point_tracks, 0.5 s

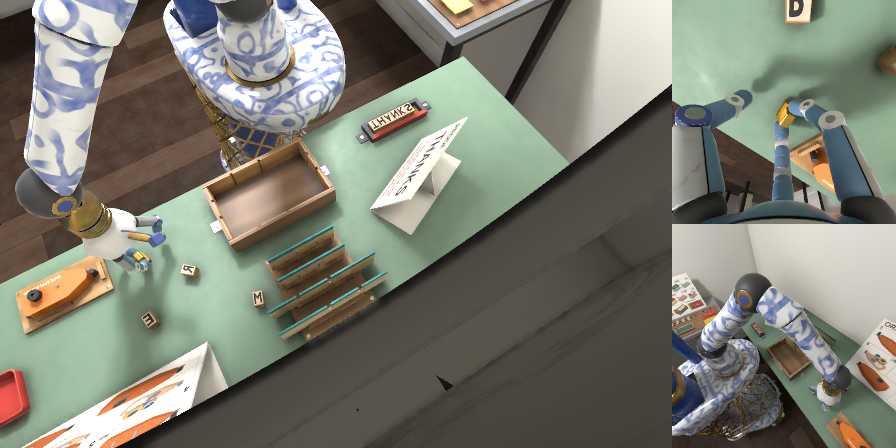R -380 59 761, 3 41 91, -65 70 -30, 38, tips 0 -48 147, 16 6 150, -15 6 150. Camera 736, -3 -40 -91
0: (104.0, 228.9, 0.652)
1: (150.7, 243.0, 0.770)
2: (126.5, 264.6, 0.753)
3: (0.000, -0.048, 0.147)
4: (0.016, 0.006, 0.150)
5: (-0.015, 0.006, 0.150)

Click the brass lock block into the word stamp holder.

0: (105.2, 212.7, 0.637)
1: (153.5, 236.1, 0.748)
2: (134.9, 252.4, 0.735)
4: (0.004, 0.004, 0.146)
5: (-0.003, 0.004, 0.145)
